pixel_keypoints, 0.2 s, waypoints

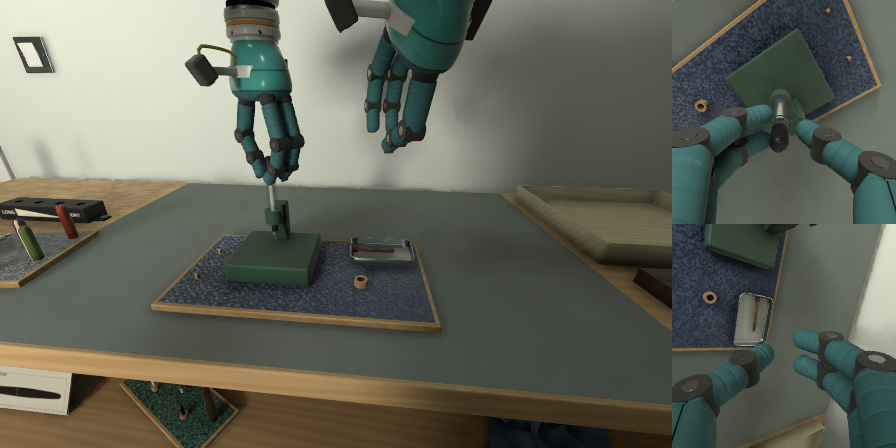R 58 -107 327, -13 51 85, -16 -86 49, 14, tips 0 -17 146, 12 15 147, -12 15 146. L -92 -75 393, 0 90 43, -75 -28 60, 18, tips 0 18 146, 12 -17 147, -12 -17 146. Base. Head 8 25. Camera 1057, 0 -91 -42

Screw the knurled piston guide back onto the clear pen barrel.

R591178504554377497545342504t500500500i500501500m500500500 L420268496414417465446417526t500500500i500500500m500500500 B499500500 E502497
